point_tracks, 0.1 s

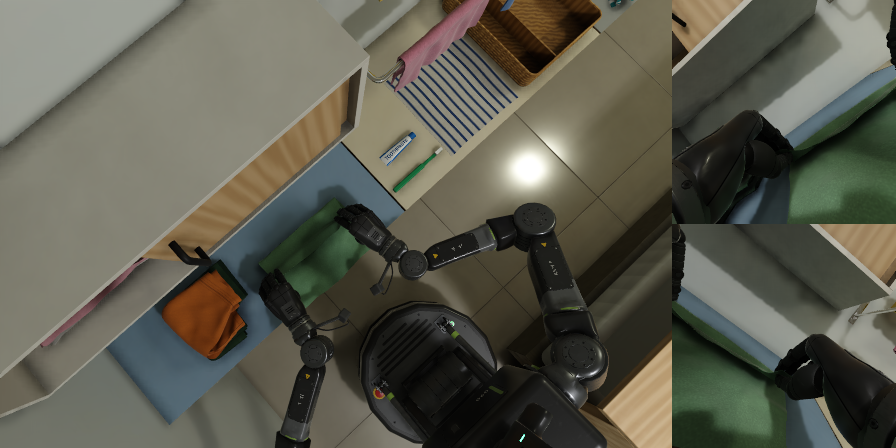R 15 -12 1155, -56 -36 75, -54 -52 -66, 0, tips 16 43 123, 22 55 126, 4 55 125, -13 49 122, -27 51 109. L -153 131 1137, -41 -50 76, 39 66 64, 0, tips 15 -41 123, 20 -51 126, 3 -45 124, -13 -47 121, -28 -49 109. Base. Camera 1179, 0 -12 -99
0: (368.6, 236.1, 1.065)
1: (342.6, 220.5, 1.161)
2: (338.5, 216.4, 1.148)
3: (0.016, 0.043, 0.123)
4: (0.022, 0.055, 0.126)
5: (0.004, 0.055, 0.125)
6: (-0.013, 0.049, 0.122)
7: (-0.027, 0.051, 0.109)
10: (291.4, 303.1, 1.045)
11: (277.5, 276.0, 1.143)
12: (273.8, 271.4, 1.130)
13: (0.015, -0.041, 0.123)
14: (0.020, -0.051, 0.126)
15: (0.003, -0.045, 0.124)
16: (-0.013, -0.047, 0.121)
17: (-0.028, -0.049, 0.109)
base: (0.000, 0.000, 0.000)

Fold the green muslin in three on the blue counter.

0: (370.0, 238.3, 1.073)
1: (343.8, 222.3, 1.169)
2: (339.7, 218.2, 1.155)
3: (0.016, 0.054, 0.119)
4: (0.021, 0.046, 0.123)
5: (0.004, 0.052, 0.124)
10: (293.1, 304.8, 1.053)
11: (279.0, 277.2, 1.150)
12: (275.3, 272.8, 1.137)
13: (0.019, -0.067, 0.110)
14: (0.019, -0.032, 0.117)
15: (0.005, -0.039, 0.120)
